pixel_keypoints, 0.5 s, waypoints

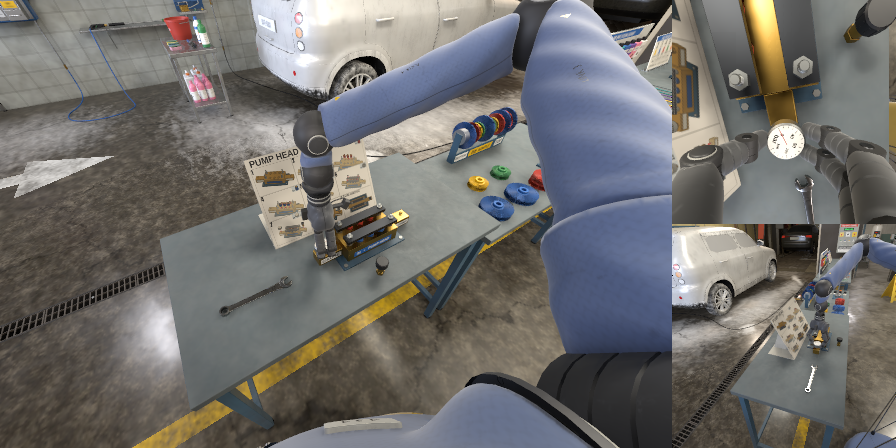R -43 60 792, 0 69 72, 29 69 -66, 40, tips 0 -31 176, 15 32 178, -15 31 178. Base. Head -15 46. Camera 697, 0 -69 -73

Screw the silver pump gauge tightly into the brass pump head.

R484486499491521490481535508t500522492i500483495m500483495 B500500500
